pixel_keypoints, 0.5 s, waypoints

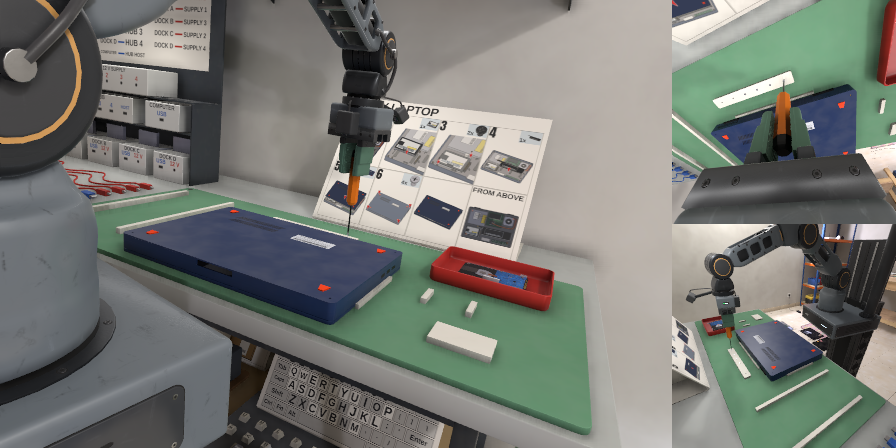R 32 -98 779, -12 96 27, 79 26 -56, 18. Base. Camera 257, 12 -96 -27

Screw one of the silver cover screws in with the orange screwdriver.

R528301497512405494524410501 B500500500
